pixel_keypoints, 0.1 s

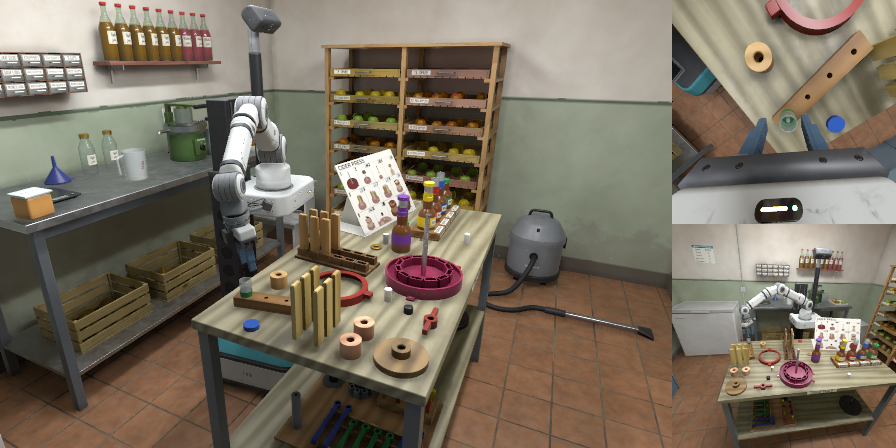R -242 106 1193, 13 89 43, 55 30 -78, 48. Base. Camera 647, 0 -93 -35

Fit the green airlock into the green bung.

R400503496404554495414568495 B500500500
